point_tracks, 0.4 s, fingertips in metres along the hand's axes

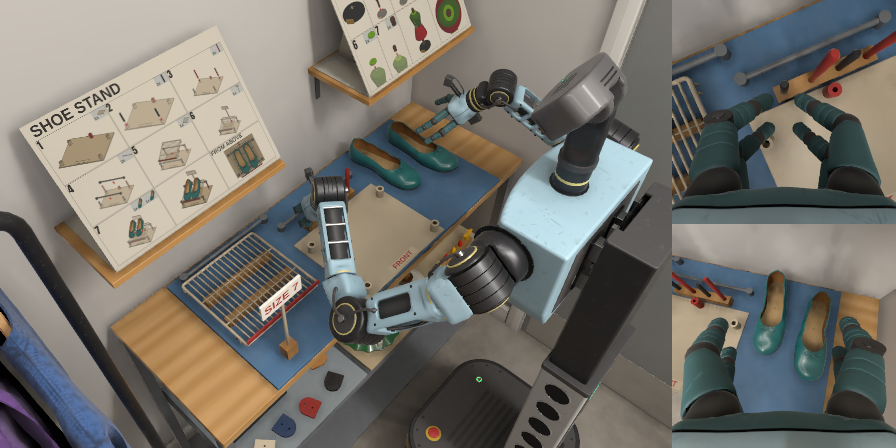R 260 -274 1612, -61 22 76, 47 -67 57, 112, tips 19 -66 131, 19 66 131, -19 66 131, -19 -66 131. L -56 -24 1554, -17 22 96, 92 -31 24, 21, tips 19 18 131, 19 -18 131, -19 -18 131, -19 18 131. Base. Camera 1253, -2 -66 -75
0: (468.0, 102.8, 1.521)
1: (423.4, 134.3, 1.574)
2: (442.2, 105.9, 1.650)
3 thumb: (0.019, -0.066, 0.131)
4 index: (0.019, 0.066, 0.131)
5 middle: (-0.019, 0.066, 0.131)
6 ring: (-0.019, -0.066, 0.131)
10: (320.2, 201.7, 1.439)
11: (320.5, 211.2, 1.559)
12: (305.8, 216.1, 1.549)
13 thumb: (0.019, 0.018, 0.131)
14 index: (0.019, -0.018, 0.131)
15 middle: (-0.019, -0.018, 0.131)
16 ring: (-0.019, 0.018, 0.131)
base: (0.000, 0.000, 0.000)

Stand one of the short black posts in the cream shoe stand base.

0: (468.0, 102.9, 1.520)
1: (423.3, 134.4, 1.574)
2: (442.2, 106.0, 1.650)
10: (319.9, 202.4, 1.443)
11: (320.2, 211.8, 1.563)
12: (305.5, 216.7, 1.553)
14 index: (0.019, -0.019, 0.131)
15 middle: (-0.019, -0.019, 0.131)
16 ring: (-0.019, 0.019, 0.131)
